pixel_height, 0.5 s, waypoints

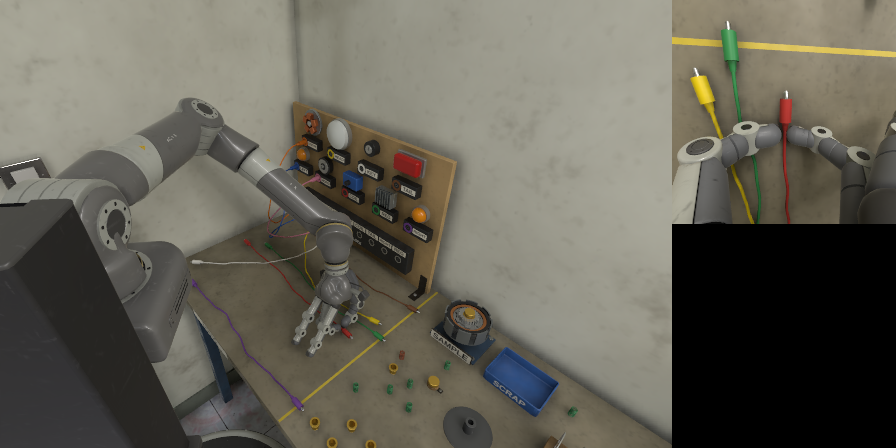R 15 791 640, 7 97 -24, -76 -10 -64, 5, tips 0 -15 158, 30 124 158, 0 13 160, -30 125 157. Base. Camera 798, 0 58 82, 100 0 0

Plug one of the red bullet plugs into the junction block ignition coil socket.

R342328005500500500500t500502500i500501499m500497500r500500500 B500500499
